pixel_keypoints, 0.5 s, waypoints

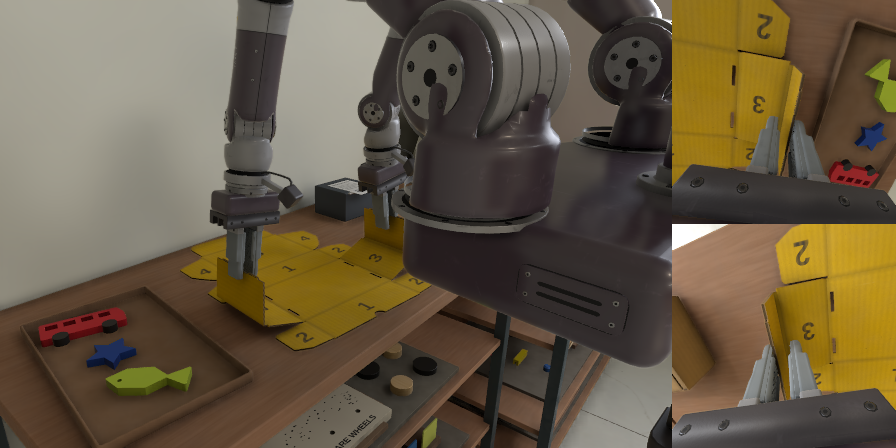R 101 -8 1010, 10 90 43, -71 37 -60, 17. L -146 69 792, -9 97 24, -72 10 -69, 16. Base. Camera 428, 0 -94 -34

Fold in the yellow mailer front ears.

R584418476593502477569516448 L416481411403611413445585446 B500500500
